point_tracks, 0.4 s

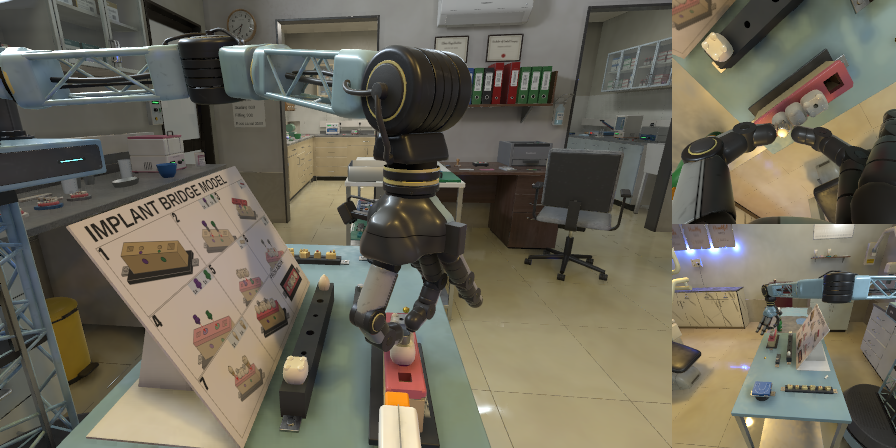R 83 133 440, 1 96 29, 72 -21 66, 17, tips 0 -21 158, 30 125 157, 0 19 160, -30 122 159. Camera 1224, -1 -96 -29
0: (406.9, 239.2, 0.405)
1: (393.1, 337.8, 0.428)
2: (411.3, 325.4, 0.452)
3: (0.000, -0.021, 0.158)
4: (0.030, 0.125, 0.157)
5: (0.000, 0.019, 0.160)
6: (-0.030, 0.122, 0.159)

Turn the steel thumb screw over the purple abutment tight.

0: (408.2, 239.1, 0.405)
1: (395.2, 336.8, 0.429)
2: (411.4, 326.2, 0.450)
3: (0.000, -0.018, 0.158)
5: (0.000, 0.016, 0.160)
6: (-0.030, 0.125, 0.156)
